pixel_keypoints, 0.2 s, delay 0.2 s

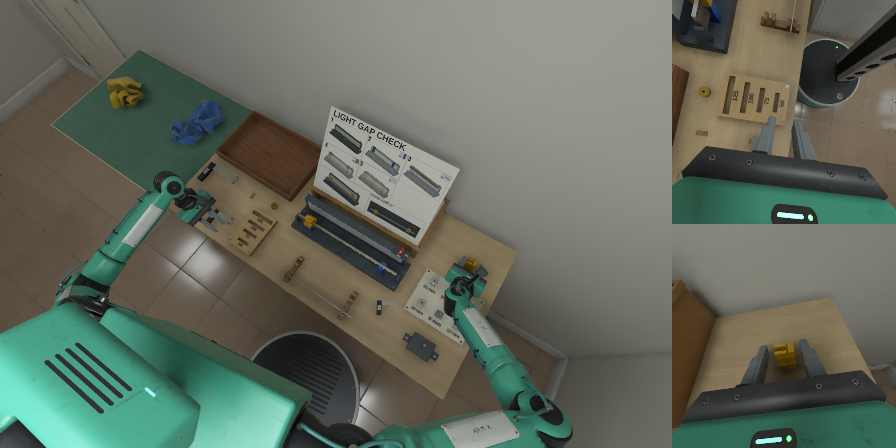R 452 134 1135, 50 -44 74, 83 49 -27, 45. L -399 4 1142, 43 58 70, -57 77 -29, 24. Base. Camera 2022, -6 -39 -92

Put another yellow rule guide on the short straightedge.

R626586516 L355467500 B500500500
